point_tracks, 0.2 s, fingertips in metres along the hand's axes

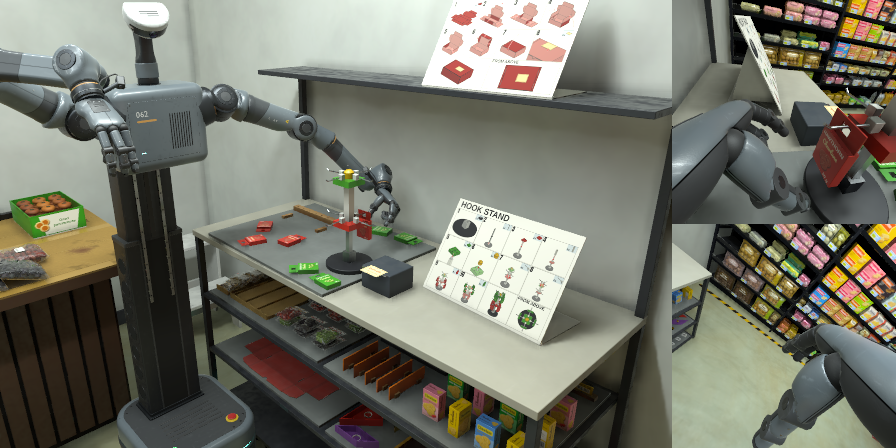R -460 -129 1176, 1 94 35, 67 25 -69, 96, tips 17 -13 122, 29 106 123, 6 107 125, -18 107 121. L 146 -8 1942, -46 84 -27, -74 -19 65, 51, tips 17 0 124, 28 -92 125, 6 -44 74, -13 -40 66. Base. Camera 806, -1 -94 -35
0: (107.8, 104.3, 1.134)
1: (105.9, 157.1, 1.217)
2: (128.1, 166.8, 1.136)
3 thumb: (0.017, -0.013, 0.122)
4 index: (0.029, 0.106, 0.123)
5 middle: (0.006, 0.107, 0.125)
6 ring: (-0.018, 0.107, 0.121)
10: (392.0, 192.2, 1.974)
11: (369.1, 218.8, 1.964)
12: (385.1, 222.7, 1.919)
13 thumb: (0.017, 0.000, 0.124)
14 index: (0.028, -0.092, 0.125)
15 middle: (0.006, -0.044, 0.074)
16 ring: (-0.013, -0.040, 0.066)
base: (0.000, 0.000, 0.000)

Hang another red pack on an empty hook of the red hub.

0: (107.5, 104.1, 1.135)
1: (105.7, 157.0, 1.217)
2: (127.8, 166.6, 1.136)
10: (383.5, 187.0, 2.014)
11: (366.9, 216.2, 1.988)
12: (382.1, 214.0, 1.938)
13 thumb: (0.016, 0.000, 0.124)
16 ring: (-0.013, -0.041, 0.066)
